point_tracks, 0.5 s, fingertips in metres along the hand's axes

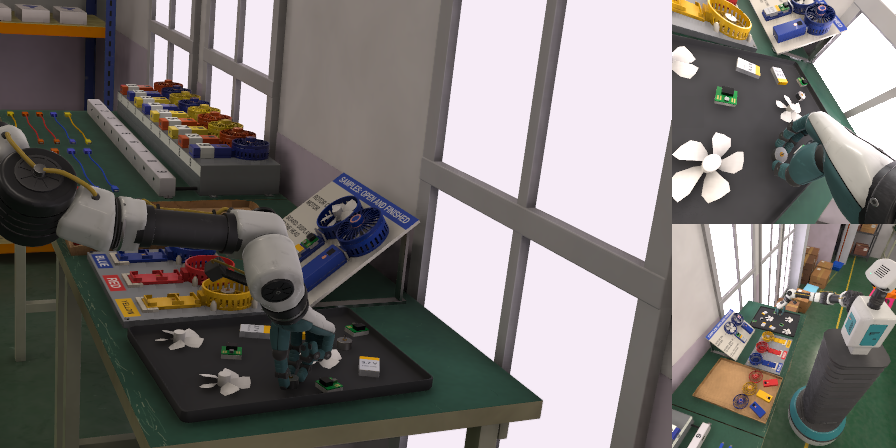R -67 222 1446, -9 96 28, 45 -21 87, 18, tips 15 30 124, 24 63 125, 6 64 125, -10 40 64, -21 40 58. Base. Camera 645, 9 -96 -28
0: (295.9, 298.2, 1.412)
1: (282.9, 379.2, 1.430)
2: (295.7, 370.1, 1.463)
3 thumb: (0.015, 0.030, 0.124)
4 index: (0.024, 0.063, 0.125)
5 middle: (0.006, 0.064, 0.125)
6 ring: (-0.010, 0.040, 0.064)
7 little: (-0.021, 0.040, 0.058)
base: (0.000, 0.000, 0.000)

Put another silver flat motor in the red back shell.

0: (279.9, 255.4, 1.468)
1: (270.1, 332.5, 1.491)
2: (277.9, 327.8, 1.511)
3 thumb: (0.016, 0.038, 0.122)
4 index: (0.023, 0.058, 0.124)
5 middle: (0.006, 0.061, 0.124)
6 ring: (-0.010, 0.040, 0.059)
7 little: (-0.021, 0.041, 0.054)
